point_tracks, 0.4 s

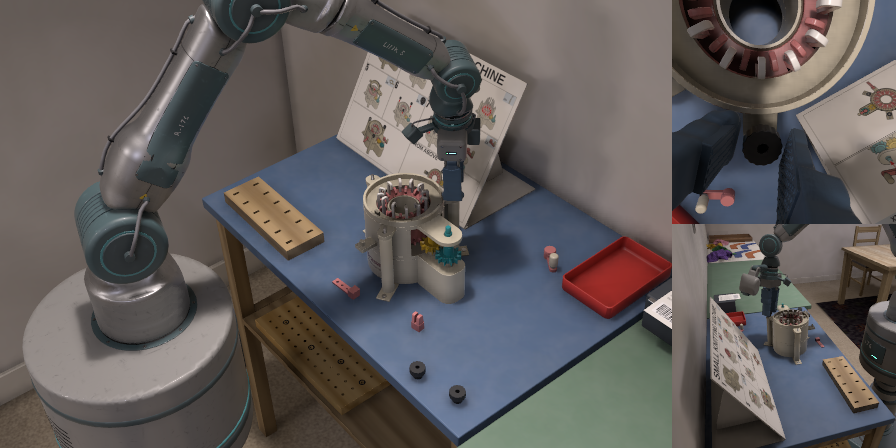R 210 -81 1647, 11 64 76, 13 -77 63, 32. Base. Camera 1160, -8 -77 -63
0: (452.3, 128.8, 1.556)
1: (452.4, 188.2, 1.631)
2: (453.9, 166.7, 1.664)
base: (0.000, 0.000, 0.000)

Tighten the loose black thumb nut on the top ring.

0: (456.0, 127.8, 1.557)
1: (457.5, 186.5, 1.633)
2: (434.4, 171.9, 1.656)
